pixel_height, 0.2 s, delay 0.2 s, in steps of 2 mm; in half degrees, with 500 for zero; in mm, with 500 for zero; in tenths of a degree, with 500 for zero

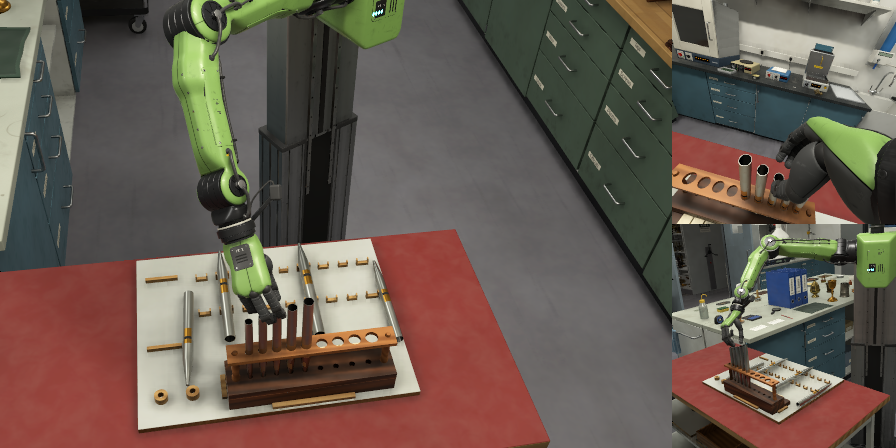R -41 1000 853, 37 93 3, 9 0 -100, 26, tips 15 26 124, 24 67 126, 6 67 125, -10 40 66. Base. Camera 2167, 4 68 73, 100 -6 0

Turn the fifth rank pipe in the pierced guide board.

R275305581500500503500t500500500i500501500m500500500r500500500 B500500500
